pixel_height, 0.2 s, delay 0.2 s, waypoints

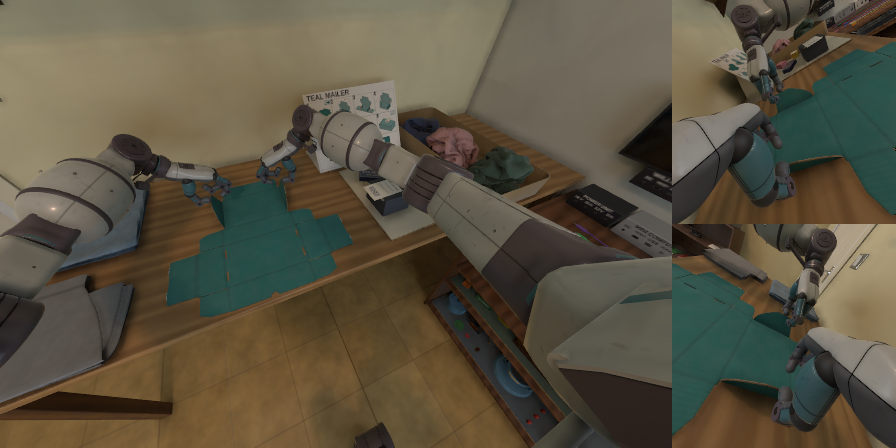R -216 534 667, -10 100 -2, -98 -10 -19, 15, tips 24 35 129, 25 87 135, 8 54 93. L -420 535 577, 9 100 4, -82 10 -56, 14, tips 24 -37 128, 25 -88 136, 8 -54 93. Base. Camera 591, 0 75 66, 100 0 0

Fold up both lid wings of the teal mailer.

R270184051500535504502t499498505i500499500m500500500 L225196049503464497504t500505507i500499500m500500501 B500500500
